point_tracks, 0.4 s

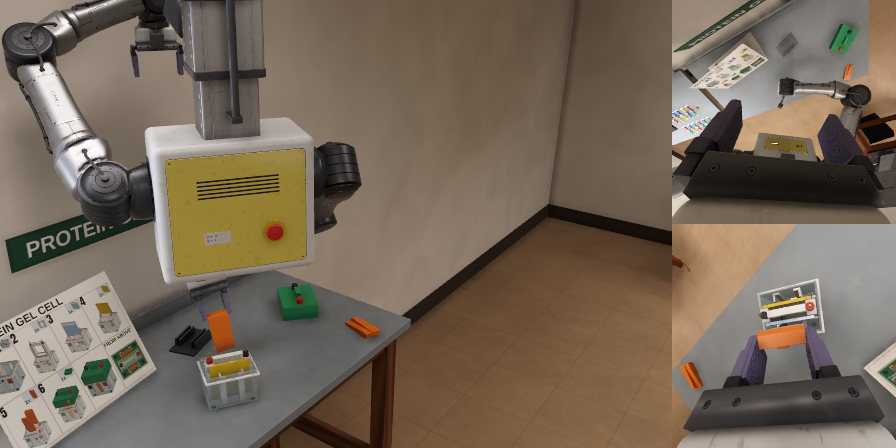R -302 221 1700, 30 95 -9, -92 27 -28, 49. L -438 -380 1671, -1 92 39, 95 -12 30, 94. Base. Camera 1069, 1 -92 -38
0: (201.3, 265.4, 1.710)
1: (228.1, 306.9, 1.709)
2: (201.4, 315.2, 1.690)
10: (152.9, 18.6, 1.624)
11: (181.0, 67.9, 1.688)
12: (133.6, 70.3, 1.653)
base: (0.000, 0.000, 0.000)

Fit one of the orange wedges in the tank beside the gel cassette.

0: (202.7, 273.3, 1.715)
1: (227.2, 315.6, 1.712)
2: (204.3, 322.5, 1.695)
10: (152.9, 18.5, 1.624)
11: (181.0, 67.9, 1.688)
12: (133.6, 70.3, 1.653)
